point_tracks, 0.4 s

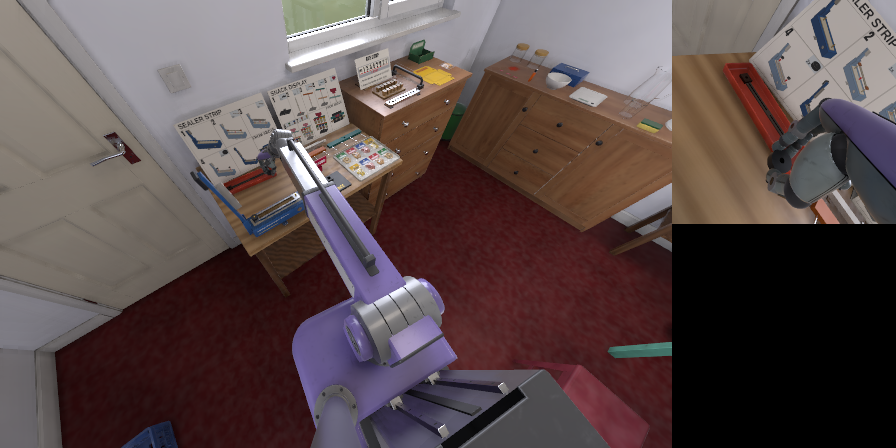R -299 -235 1009, 1 55 84, -86 -42 28, 20, tips 15 31 122, 24 65 123, 7 66 122, -8 29 67, -17 31 59. Base. Camera 831, 0 -55 -84
0: (261.1, 149.0, 0.908)
1: (272.1, 172.5, 1.003)
2: (265.1, 169.3, 1.014)
3: (0.015, 0.031, 0.122)
4: (0.024, 0.065, 0.123)
5: (0.007, 0.066, 0.122)
6: (-0.008, 0.029, 0.067)
7: (-0.017, 0.031, 0.059)
base: (0.000, 0.000, 0.000)

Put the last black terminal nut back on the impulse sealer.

0: (271.5, 156.0, 0.884)
1: (280.9, 177.4, 0.986)
2: (275.3, 178.2, 0.983)
3: (0.016, 0.040, 0.119)
4: (0.023, 0.059, 0.122)
5: (0.006, 0.061, 0.121)
6: (-0.009, 0.029, 0.063)
7: (-0.016, 0.031, 0.057)
